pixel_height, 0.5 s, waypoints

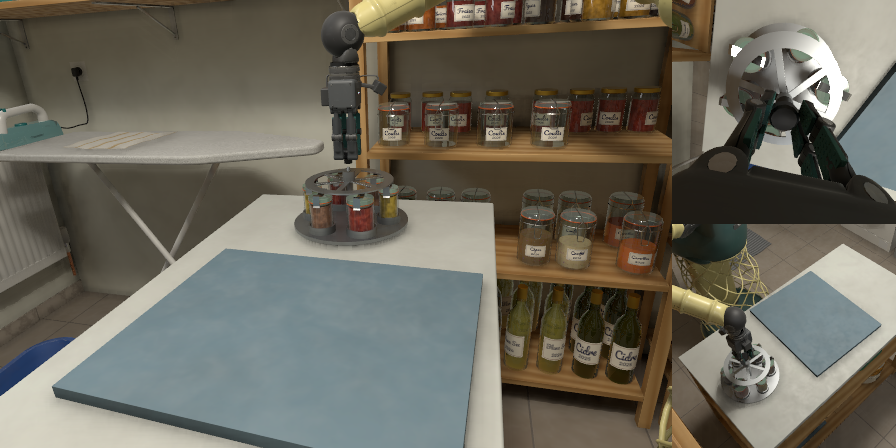R 12 235 1022, -1 100 0, -21 0 -98, 33. Base. Camera 410, -2 37 93, 100 6 0

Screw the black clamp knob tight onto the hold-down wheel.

R347153164500498500491 B500500500
